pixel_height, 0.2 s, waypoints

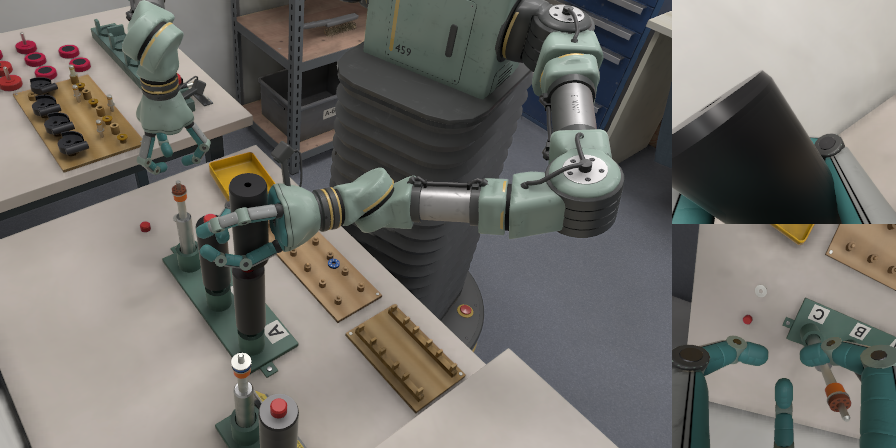R -252 674 839, 0 100 0, 50 0 -87, 34, tips 0 -25 133, 21 13 132, -22 12 132. L -131 550 544, -94 0 -35, -35 0 94, 27, tips 0 -13 123, 21 -18 149, -21 -11 147. Base. Camera 871, 5 69 72, 100 -7 0

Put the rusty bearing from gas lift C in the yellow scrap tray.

R175167224500500500501t500500500i500500500m500500500 L208232321500500500505t499486487i502510500m502514497
